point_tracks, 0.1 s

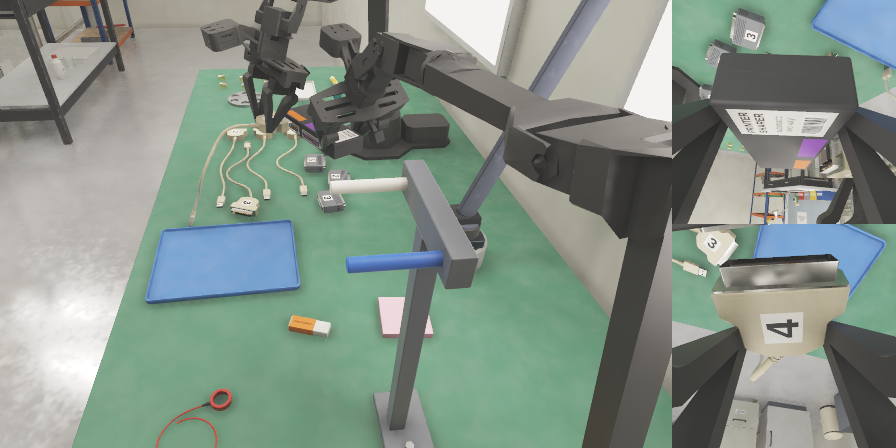R -119 -168 742, -26 85 46, 53 52 -67, 41. L 4 -138 724, -33 34 88, -84 31 -43, 57. Camera 552, 2 -80 -60
0: (276.8, 44.1, 0.686)
1: (254.5, 113.2, 0.762)
2: (270.2, 127.0, 0.721)
10: (366.9, 91.4, 0.618)
11: (316.9, 142.3, 0.707)
12: (357.5, 131.1, 0.740)

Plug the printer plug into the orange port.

0: (276.7, 44.2, 0.687)
1: (255.6, 114.3, 0.759)
2: (268.7, 125.9, 0.725)
10: (366.8, 91.4, 0.618)
11: (319.7, 141.6, 0.709)
12: (355.0, 131.9, 0.738)
